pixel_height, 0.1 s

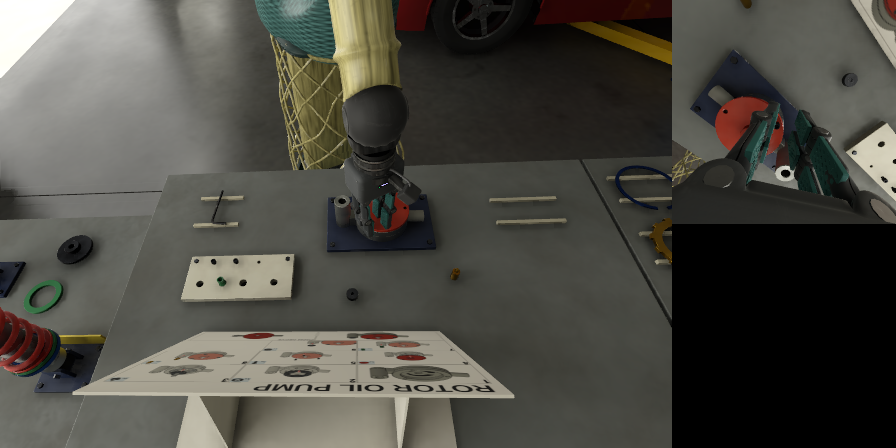R 38 535 399, 2 100 0, -89 2 -46, 24. Base. Camera 632, -5 81 59, 100 6 0

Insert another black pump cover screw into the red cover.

R356215112500499500500 B500500500
